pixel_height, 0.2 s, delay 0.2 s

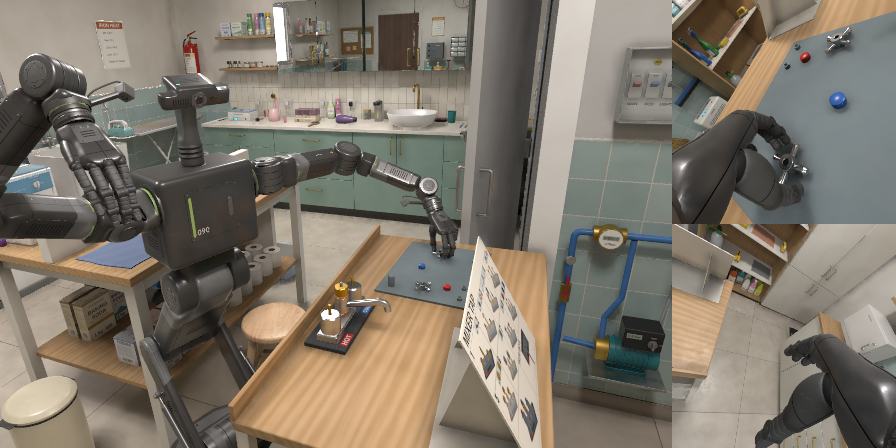R -366 237 700, 0 100 0, 72 0 -69, 96, tips 15 -12 123, 21 106 124, 4 106 125, -13 107 122, -28 104 102. L 327 678 1401, 2 100 -5, -40 5 91, 52, tips 15 -13 125, 23 -80 125, 6 -80 125, -10 -40 66, -21 -39 59. Base. Camera 703, -1 37 93, 100 4 0

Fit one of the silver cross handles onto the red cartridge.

R116206465 L439251023500500500490t500495500i500505500m500505500r500500499l500500500 B500500500
